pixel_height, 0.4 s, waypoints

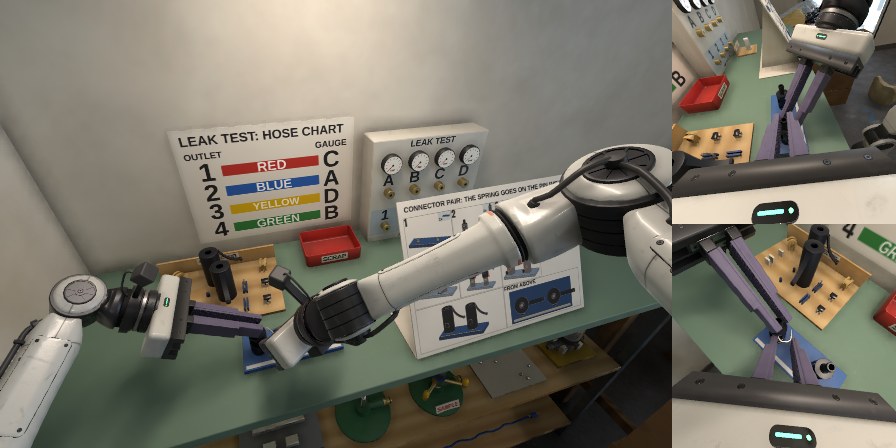R -116 505 360, -50 78 39, 61 0 79, 24. L -149 470 364, 82 52 24, 28 1 -96, 12. Base. Camera 552, 0 56 83, 100 0 0

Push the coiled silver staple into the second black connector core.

R272337048500500500494 L253325082500500500496 B500500500
